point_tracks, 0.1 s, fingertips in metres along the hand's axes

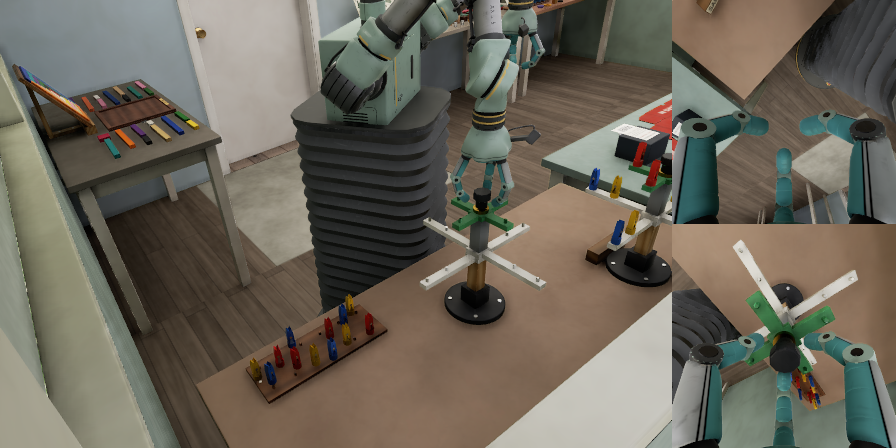R 301 -62 991, 10 83 55, -46 53 -71, 53, tips 0 -34 147, 29 17 146, -30 17 147. L 477 -418 1294, 10 83 55, -94 27 -23, 38, tips 0 27 132, 23 -13 132, -23 -13 132. Base. Camera 829, -10 -83 -55
0: (486.1, 138.3, 0.925)
1: (486.2, 184.2, 1.017)
2: (477.5, 201.3, 0.965)
3 thumb: (0.000, -0.034, 0.147)
4 index: (0.029, 0.017, 0.146)
5 middle: (-0.030, 0.017, 0.147)
10: (518.0, 19.1, 1.228)
11: (504.0, 68.8, 1.288)
12: (522.5, 64.6, 1.301)
13 thumb: (0.000, 0.027, 0.132)
14 index: (0.023, -0.013, 0.132)
15 middle: (-0.023, -0.013, 0.132)
base: (0.000, 0.000, 0.000)

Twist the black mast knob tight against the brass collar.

0: (485.3, 137.8, 0.925)
1: (486.0, 185.0, 1.012)
2: (476.1, 199.4, 0.969)
3 thumb: (0.000, -0.030, 0.147)
4 index: (0.027, 0.015, 0.147)
5 middle: (-0.026, 0.015, 0.147)
10: (518.0, 19.1, 1.229)
11: (504.1, 68.8, 1.288)
12: (522.4, 64.6, 1.301)
13 thumb: (0.000, 0.028, 0.132)
